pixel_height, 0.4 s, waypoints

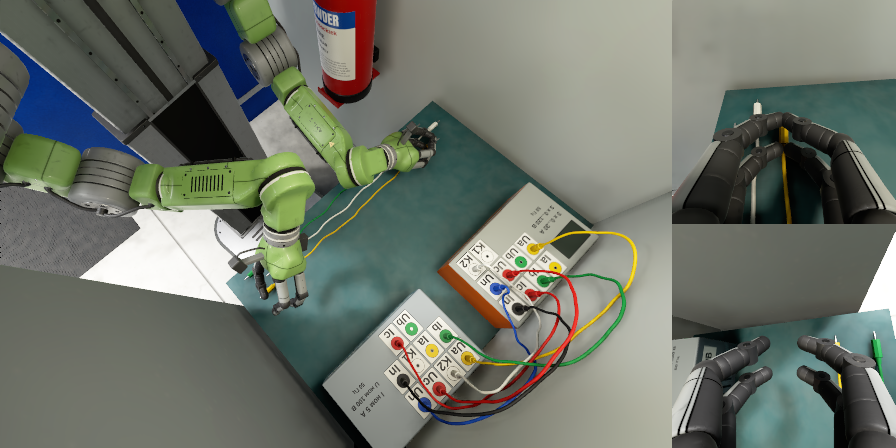R -148 628 51, -18 78 -60, -65 37 67, 27, tips 19 -21 146, 18 22 147, -18 22 147, -18 -21 146. L 189 719 436, 73 47 49, 56 0 -83, 0, tips 19 3 145, 18 -6 146, -18 -7 146, -18 8 146. Base. Camera 746, -6 95 30, 100 6 0

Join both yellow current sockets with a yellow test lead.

R277295115498497506501i500499500m500500500r500500500 L436134090457494511500t500465471i500550451m500551450r500449451 B500500500
